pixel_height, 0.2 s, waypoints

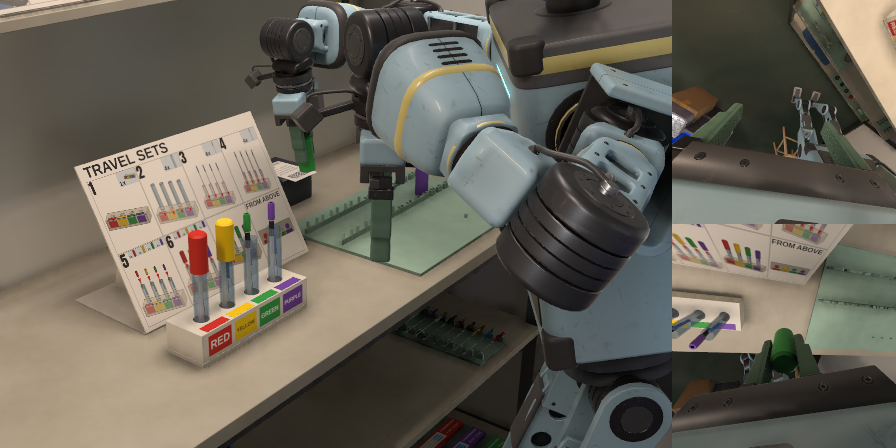R -52 558 1610, 13 99 7, 28 -10 95, 29. L 53 426 973, 0 100 0, 5 0 100, 110. Base. Camera 807, 0 40 92, 100 -1 0

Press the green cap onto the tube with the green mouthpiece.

R286157257501500498471 L380227381500500500500 B500500500
